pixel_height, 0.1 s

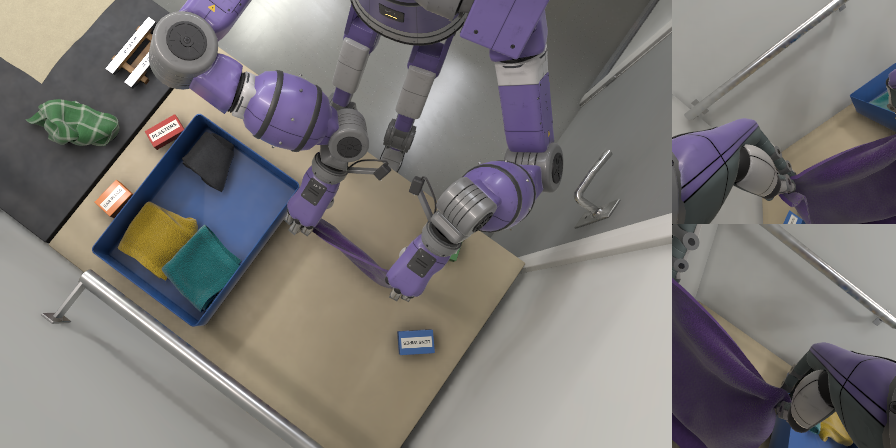R -47 1106 171, -9 99 -13, -58 -16 -80, 1, tips 13 44 121, 19 59 125, 3 60 125, -12 54 122. L 108 1044 56, -9 99 -13, 58 16 80, 0, tips 16 -42 125, 22 -52 126, 3 -51 125, -12 -43 120. Base. Camera 1302, 0 99 15, 100 0 0

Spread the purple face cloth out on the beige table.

R306229177501500499499t505521490i500484493m501490495r500500500 L388286242502500499500t504467483i496522490m502508496r500500500 B500500500
